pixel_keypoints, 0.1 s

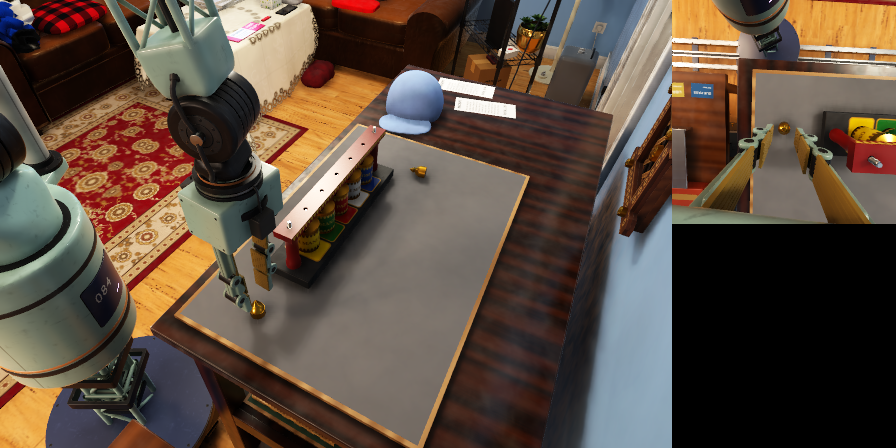R -144 110 762, -1 70 71, 56 -58 59, 43. Camera 707, 0 -70 -71

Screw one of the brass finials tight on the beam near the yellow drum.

R407526506406615504428577506
